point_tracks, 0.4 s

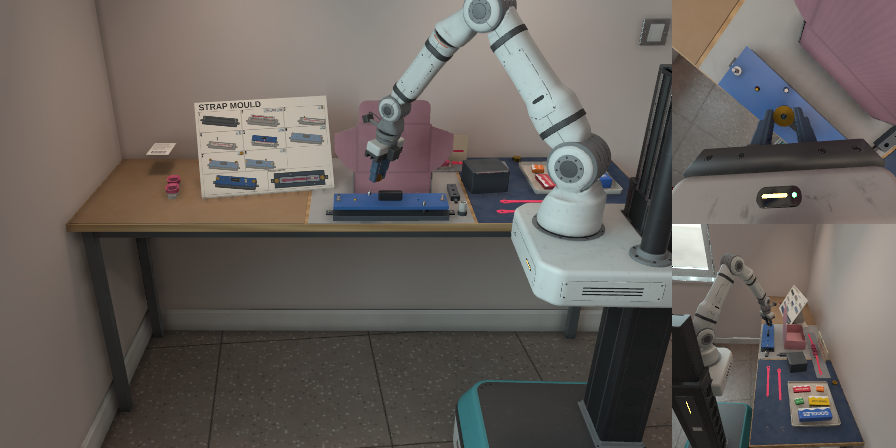R 121 -140 1861, -17 78 60, 70 -34 64, 29. Base. Camera 839, -1 -89 -45
0: (385.7, 139.0, 1.790)
1: (371.2, 177.2, 1.846)
2: (382.2, 172.3, 1.877)
base: (0.000, 0.000, 0.000)

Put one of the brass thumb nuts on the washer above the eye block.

0: (350.7, 139.9, 1.785)
1: (337.1, 177.3, 1.843)
2: (345.2, 173.3, 1.869)
